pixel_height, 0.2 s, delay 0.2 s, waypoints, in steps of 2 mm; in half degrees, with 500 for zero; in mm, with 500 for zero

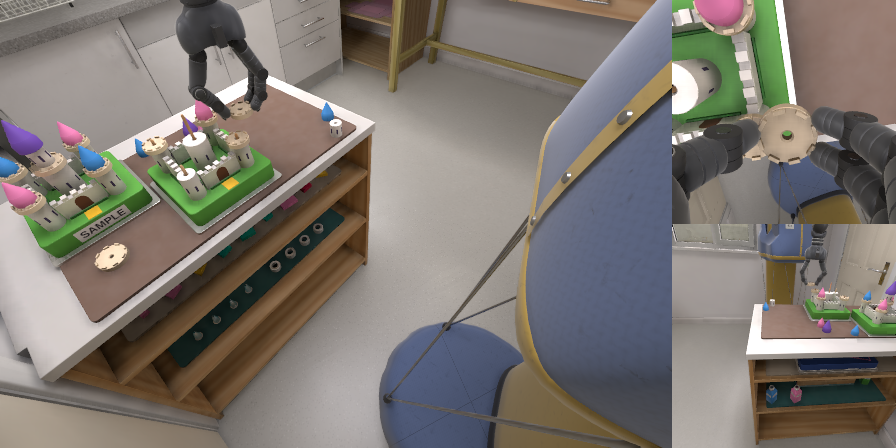R -224 325 573, 0 100 0, 82 0 57, 38, tips 0 -30 177, 15 30 178, -15 31 178. Camera 1305, -5 79 61, 100 6 0

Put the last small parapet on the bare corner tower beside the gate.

R215116490500506501486t500511497i500492498m500491498
